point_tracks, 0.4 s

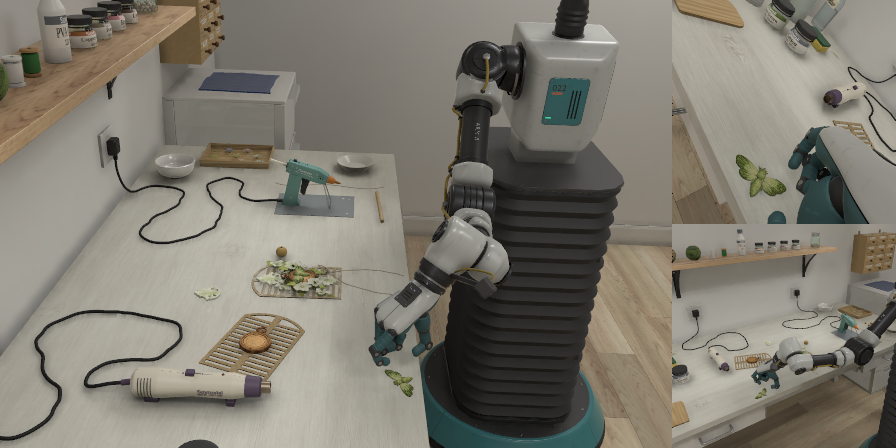R 109 231 1165, -3 90 44, -87 19 -45, 29, tips 16 17 107, 16 78 108, 6 44 74, -10 40 66, -22 39 59. Camera 739, 3 -90 -44
0: (405.1, 299.9, 1.113)
1: (411.6, 356.4, 1.176)
2: (387.3, 364.5, 1.154)
3: (0.016, 0.017, 0.107)
4: (0.016, 0.078, 0.108)
5: (0.006, 0.044, 0.074)
6: (-0.010, 0.040, 0.066)
7: (-0.022, 0.039, 0.059)

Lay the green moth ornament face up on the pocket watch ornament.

0: (405.0, 300.5, 1.111)
1: (411.5, 357.2, 1.175)
2: (387.2, 365.3, 1.152)
3: (0.016, 0.016, 0.107)
6: (-0.010, 0.041, 0.065)
7: (-0.021, 0.039, 0.059)
